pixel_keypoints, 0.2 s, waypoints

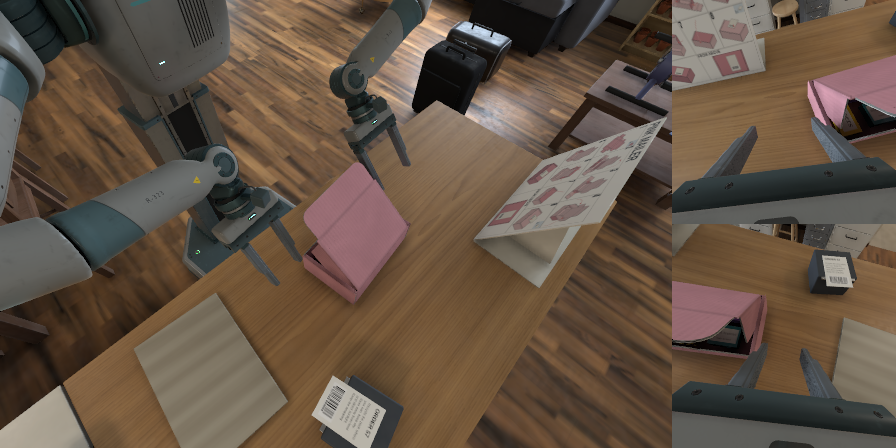R -110 94 672, 40 74 55, -62 66 -44, 60. L 151 -134 832, 48 75 46, -70 64 -32, 100. Base. Camera 740, 2 -53 -85

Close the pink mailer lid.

R423494459456527501428570498 L564367438553447468587415464 B500500500
